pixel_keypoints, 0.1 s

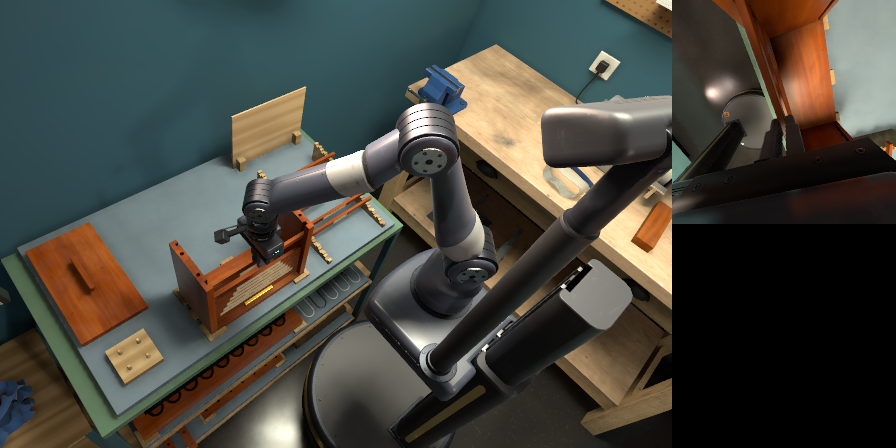R -181 84 1062, -16 58 80, -65 -67 35, 8. Base. Camera 1146, 17 -58 -79

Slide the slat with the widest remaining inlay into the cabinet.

R424519524424565523420556520 B500500500
